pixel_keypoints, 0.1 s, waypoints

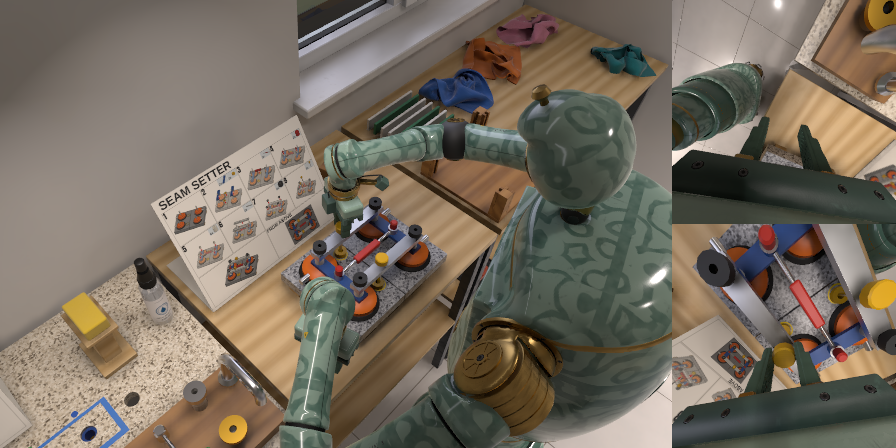R 14 7 1256, -2 64 77, 39 71 -58, 28. L -19 265 1057, -2 64 77, -88 -38 29, 41. Base. Camera 1123, 2 -64 -77

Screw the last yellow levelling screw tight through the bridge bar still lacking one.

R507450499505494497504512502 L490655500476690500503711500 B500500500
